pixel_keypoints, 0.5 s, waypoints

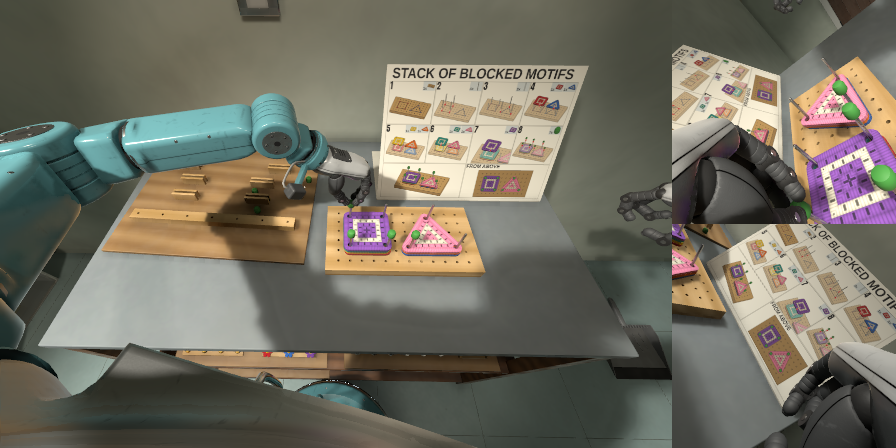R 552 6 483, -7 48 87, -50 -77 39, 9, tips 18 30 107, 18 64 107, 7 43 74. L 29 -51 540, 7 55 83, -95 30 -12, 3, tips 15 -39 123, 24 -56 124, 6 -58 124. Base. Head 14 55. Camera 521, 0 -57 -82

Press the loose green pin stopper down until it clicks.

R869444503802513499784492504t500500500i500500500m500500500 L506408529508471526515468523t500498500i499501500m500502500 B500501500 E500500
